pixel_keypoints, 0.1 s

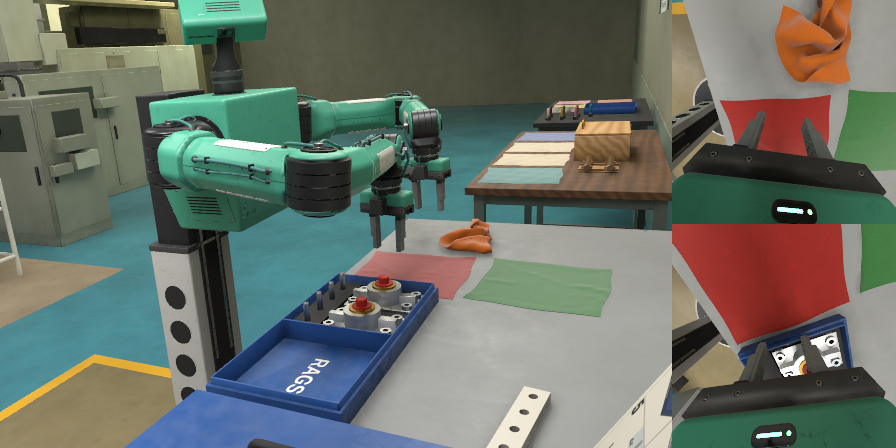R 117 44 1324, 7 96 27, 80 11 -59, 49. L 241 -49 1535, 11 95 28, 79 9 -60, 54. Base. Camera 526, -7 -96 -27

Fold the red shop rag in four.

R552450501540526499568530504 L585412499600482503575480495 B500500500
